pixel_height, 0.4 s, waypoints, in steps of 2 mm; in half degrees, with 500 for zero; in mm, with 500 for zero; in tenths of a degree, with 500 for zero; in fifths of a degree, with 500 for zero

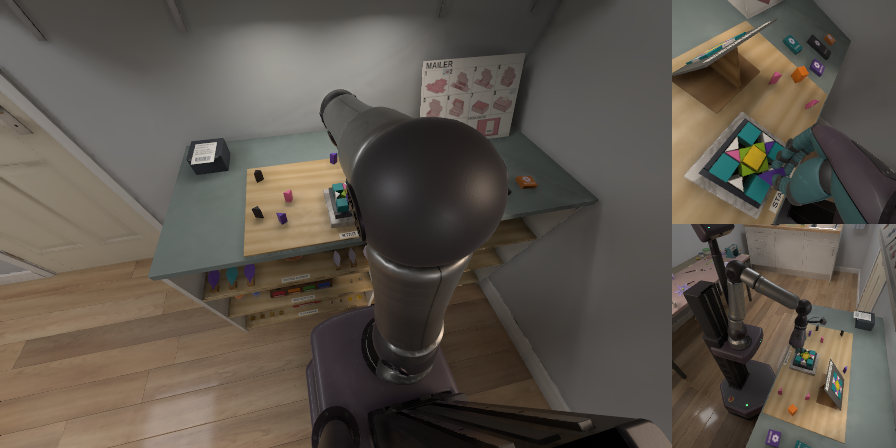R 51 467 460, -29 96 -7, 93 30 20, 3, tips 15 37 124, 24 55 125, 5 56 125, -10 43 56, -22 42 51. Base. Head -12 54. Camera 1418, 0 81 58, 100 0 0

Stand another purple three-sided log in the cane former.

R354188472499498499497t501515495i498492497m500491496r500499500l501499500 B500500500
